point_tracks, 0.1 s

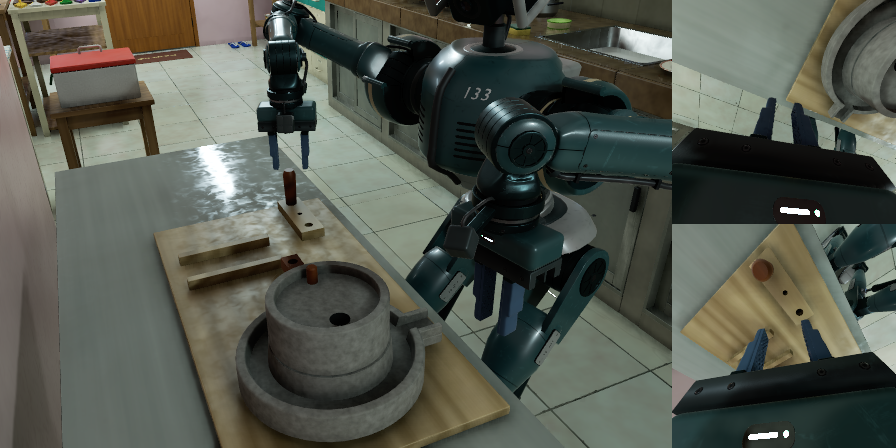R -91 -124 1213, 3 88 47, 100 -1 -4, 48. L 176 101 664, 4 88 48, -56 -38 74, 23. Base. Camera 637, -3 -88 -48
0: (285.4, 103.4, 1.157)
1: (273.0, 161.8, 1.215)
2: (306.3, 161.2, 1.212)
10: (504.7, 218.5, 0.606)
11: (480.0, 304.8, 0.680)
12: (509.6, 324.1, 0.648)
base: (0.000, 0.000, 0.000)

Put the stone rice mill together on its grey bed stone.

0: (283.4, 98.5, 1.202)
1: (271.6, 154.5, 1.262)
2: (303.6, 154.6, 1.256)
10: (504.5, 218.5, 0.606)
11: (479.9, 304.9, 0.680)
12: (509.5, 324.1, 0.648)
